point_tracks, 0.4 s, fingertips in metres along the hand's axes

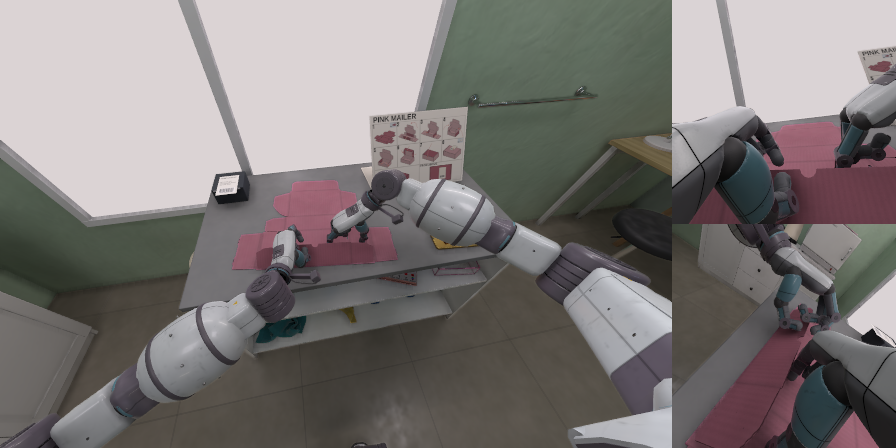R 35 63 763, -1 65 76, -99 11 -10, 59, tips 17 3 152, 20 111 154, 8 54 92. L -105 73 725, 29 12 95, 39 89 -23, 3, tips 27 -43 128, 26 -80 135, 9 -53 92. Base. Head -8 49. Camera 636, 0 -66 -75
0: (347.0, 218.0, 0.672)
1: (356.8, 240.2, 0.767)
2: (333.9, 243.0, 0.759)
3 thumb: (0.017, 0.003, 0.152)
4 index: (0.020, 0.111, 0.154)
5 middle: (0.008, 0.054, 0.092)
10: (283.8, 244.6, 0.611)
11: (303.8, 249.0, 0.723)
12: (301.3, 242.4, 0.728)
13 thumb: (0.027, -0.043, 0.128)
14 index: (0.026, -0.080, 0.135)
15 middle: (0.009, -0.053, 0.092)
base: (0.000, 0.000, 0.000)
head: (-0.138, 0.851)

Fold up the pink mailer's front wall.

0: (347.3, 222.0, 0.684)
1: (356.4, 243.8, 0.778)
2: (334.9, 246.4, 0.770)
3 thumb: (0.021, 0.006, 0.153)
4 index: (0.022, 0.109, 0.154)
10: (284.4, 244.3, 0.617)
11: (304.2, 249.2, 0.728)
12: (301.2, 241.6, 0.735)
13 thumb: (0.025, -0.039, 0.133)
15 middle: (0.009, -0.054, 0.093)
